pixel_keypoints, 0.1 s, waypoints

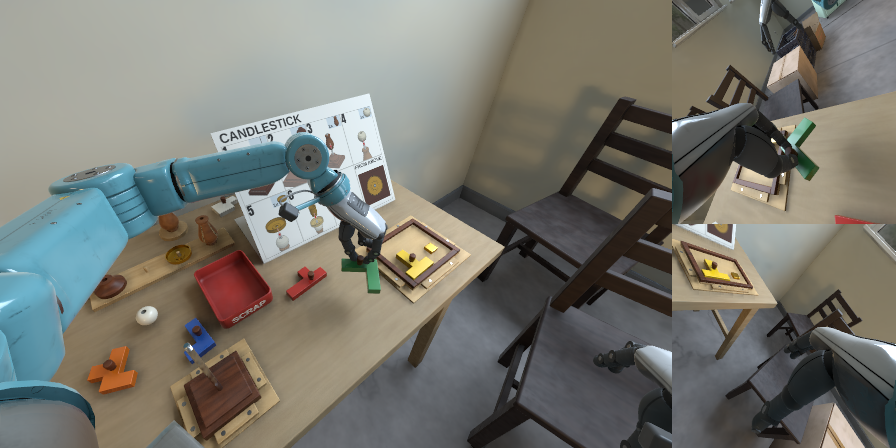R 340 222 344, 0 74 67, 45 -60 66, 96, tips 15 -12 123, 21 106 124, 4 106 125. L 48 64 549, 0 74 67, -97 -18 19, 1, tips 15 -35 124, 16 -59 125, 6 -44 66. Base. Head 30 42. Camera 516, 0 -74 -67

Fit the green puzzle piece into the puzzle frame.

R858711499788851500769705500 L550441596540512579547511589t501492497i501510497m500500498 B500500500 E497500
